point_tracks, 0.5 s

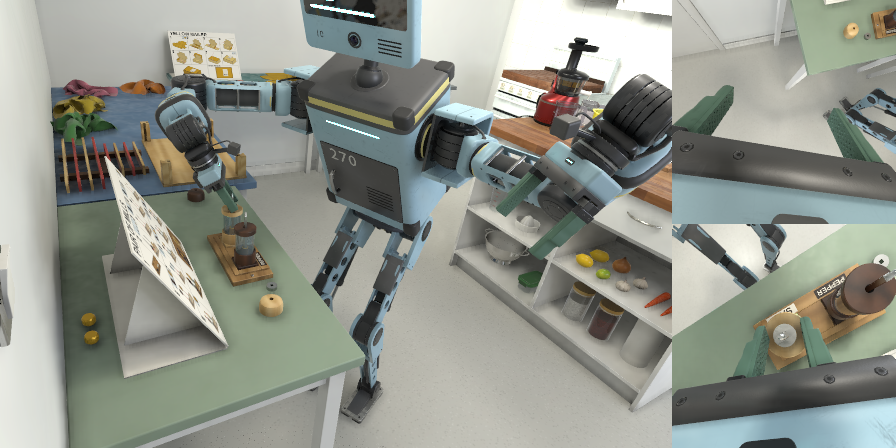R -266 -55 1149, 39 75 54, 19 51 -84, 38. L 269 4 646, -60 71 37, -6 -50 87, 110. Base. Camera 678, 11 -87 -49
0: (206.1, 163.6, 1.085)
1: (231.7, 196.5, 1.173)
2: (231.6, 207.0, 1.125)
10: (587.8, 162.4, 0.601)
11: (503.7, 204.9, 0.702)
12: (541.6, 250.3, 0.589)
base: (0.000, 0.000, 0.000)

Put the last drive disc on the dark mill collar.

0: (201.3, 146.3, 1.042)
1: (229.0, 184.5, 1.123)
2: (222.1, 195.7, 1.068)
10: (587.7, 162.4, 0.601)
11: (503.6, 204.9, 0.702)
12: (541.6, 250.3, 0.589)
